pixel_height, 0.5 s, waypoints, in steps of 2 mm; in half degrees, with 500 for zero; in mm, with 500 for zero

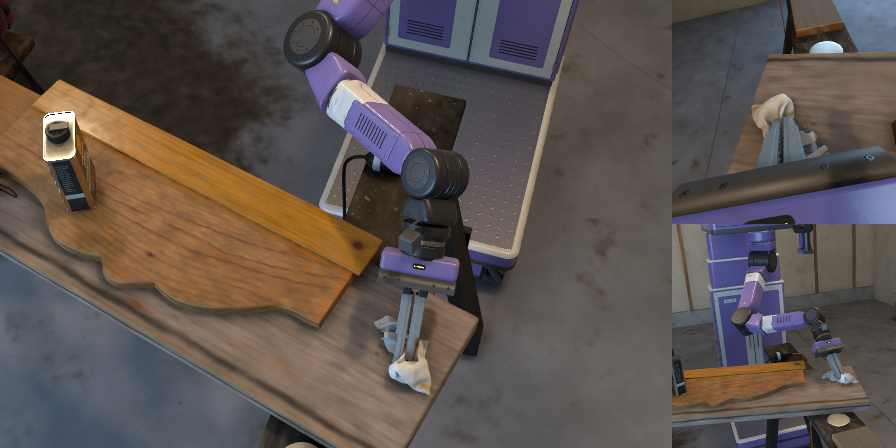R 97 1142 556, -16 67 -73, -98 0 21, 3. Camera 1959, 0 83 56, 100 0 0

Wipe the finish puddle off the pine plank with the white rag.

R434322407501500499502
